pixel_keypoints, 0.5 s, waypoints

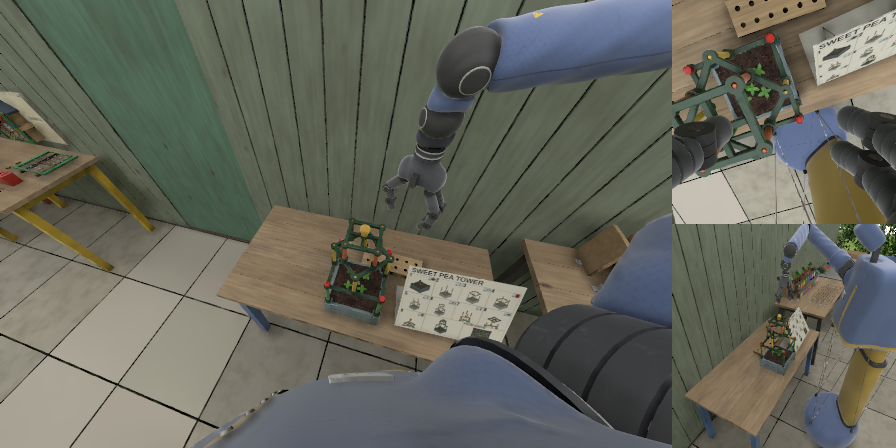R 201 -33 629, 0 65 76, 77 49 -41, 79, tips 0 -52 177, 15 50 178, -15 50 179. Base. Camera 1041, 0 -65 -76

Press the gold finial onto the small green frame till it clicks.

done
